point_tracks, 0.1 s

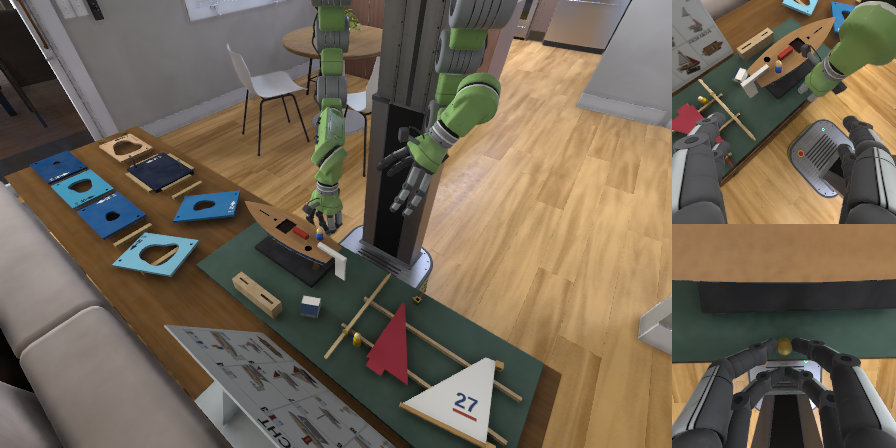R -36 24 969, -8 78 62, -78 -43 45, 13, tips 18 -13 146, 18 15 147, -18 6 145, -18 -5 145. L 137 -86 758, -55 62 56, -12 -72 69, 126, tips 18 74 147, 18 -74 147, -18 -74 147, -18 74 147. Base. Camera 1452, -1 -72 -70
0: (325.6, 198.1, 0.895)
1: (327.4, 233.1, 0.961)
2: (319.2, 228.4, 0.976)
3: (0.018, -0.013, 0.146)
4: (0.018, 0.015, 0.147)
5: (-0.018, 0.006, 0.145)
6: (-0.018, -0.005, 0.145)
10: (427.8, 149.4, 0.690)
11: (385.3, 168.8, 0.808)
12: (400.1, 208.1, 0.707)
13: (0.018, 0.074, 0.147)
14: (0.018, -0.074, 0.147)
15: (-0.018, -0.074, 0.147)
16: (-0.018, 0.074, 0.147)
base: (0.000, 0.000, 0.000)

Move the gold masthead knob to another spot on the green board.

0: (325.4, 198.7, 0.896)
1: (325.6, 232.8, 0.966)
2: (320.6, 229.9, 0.975)
3: (0.018, 0.001, 0.140)
4: (0.018, -0.006, 0.138)
5: (-0.018, -0.011, 0.137)
6: (-0.018, 0.012, 0.136)
10: (427.7, 149.4, 0.690)
11: (385.3, 168.8, 0.808)
12: (400.1, 208.1, 0.707)
